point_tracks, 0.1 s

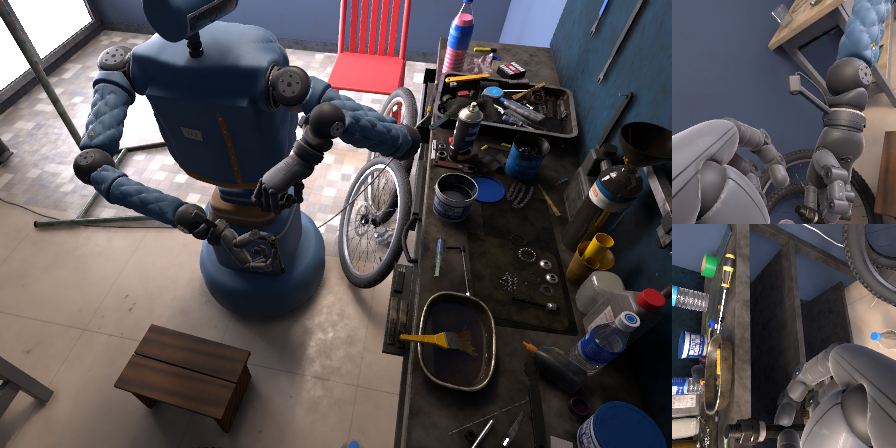R -134 59 980, 99 -16 6, 16 99 -1, 0, tips 16 37 107, 24 52 109, 6 45 63, -14 43 56. L -122 -33 917, -4 75 66, 85 -33 42, 15, tips 17 -24 107, 26 -68 109, 6 -44 75, -13 -40 67. Camera 876, 0 -65 -76
0: (226.7, 256.7, 0.973)
1: (277.1, 243.9, 0.980)
2: (278.5, 252.3, 0.979)
3: (0.016, 0.037, 0.107)
4: (0.024, 0.052, 0.109)
5: (0.006, 0.045, 0.063)
6: (-0.014, 0.043, 0.056)
10: (276.6, 161.8, 0.837)
11: (286.8, 205.5, 0.924)
12: (272.3, 210.4, 0.909)
13: (0.017, -0.024, 0.107)
14: (0.026, -0.068, 0.109)
15: (0.006, -0.044, 0.075)
16: (-0.013, -0.040, 0.067)

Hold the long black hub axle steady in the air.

0: (226.8, 258.5, 0.971)
1: (277.0, 244.3, 0.983)
2: (278.6, 252.6, 0.980)
3: (0.023, 0.052, 0.098)
4: (0.023, 0.035, 0.094)
6: (-0.013, 0.043, 0.056)
10: (271.2, 169.2, 0.828)
11: (283.3, 209.8, 0.921)
12: (269.1, 216.0, 0.906)
14: (0.026, -0.068, 0.108)
15: (0.006, -0.043, 0.075)
